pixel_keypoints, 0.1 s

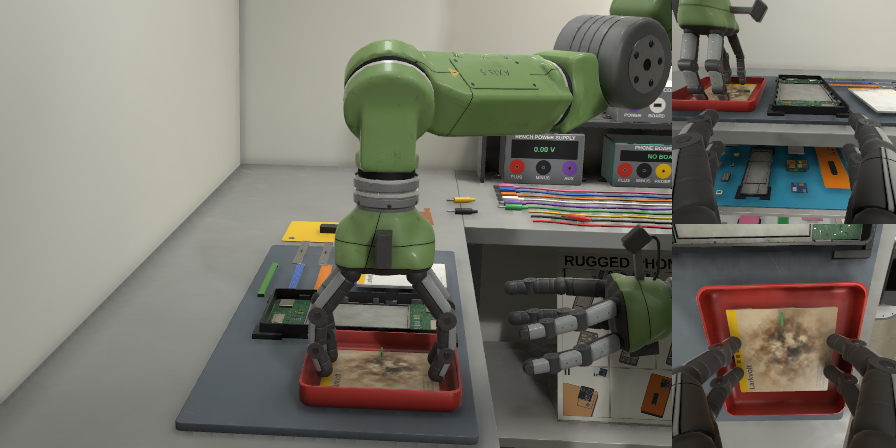R 44 128 956, -1 97 24, 100 3 -6, 87, tips 18 -51 147, 18 51 147, -18 51 147, -18 -53 147. L 201 106 1063, -99 13 10, 7 -23 97, 126, tips 18 74 147, 18 -74 147, -18 -74 146, -18 74 147. Base. Camera 379, 1 -97 -24

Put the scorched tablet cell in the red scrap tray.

R549517500497696499593702501t500514499i500478498m500477499r500525498 L801627500t500500500i500501500m500500500r500500501
